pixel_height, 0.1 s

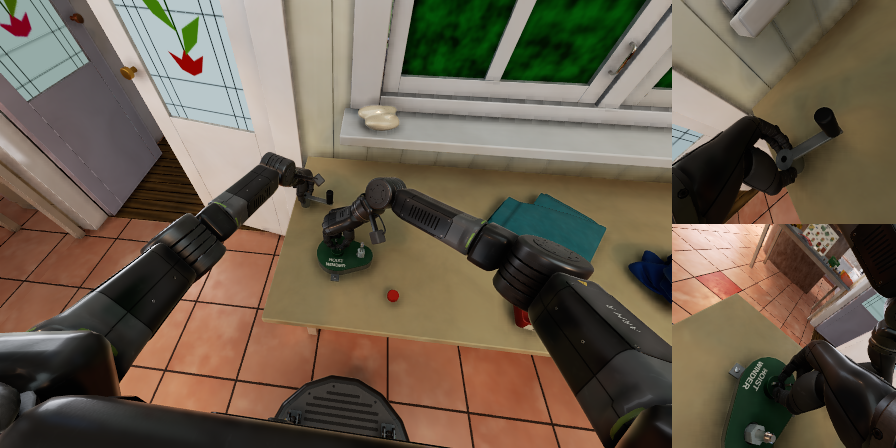R 3 617 408, 0 100 0, -100 0 6, 3, tips 15 34 124, 16 58 125, 7 45 62, -10 42 56, -22 42 51. L -101 639 615, 0 100 0, -29 0 -96, 23, tips 16 -27 124, 24 -65 125, 7 -66 125, -10 -43 56, -22 -42 51. Base. Head 7 51. Camera 679, 0 79 62, 100 0 0

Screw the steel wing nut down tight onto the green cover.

R336245061500533500497t502514495i502486495m500500500r500500500l501500500 L304196040500500500485t503471489i497514496m499515494r500500500l501500501 B500500500 E500500
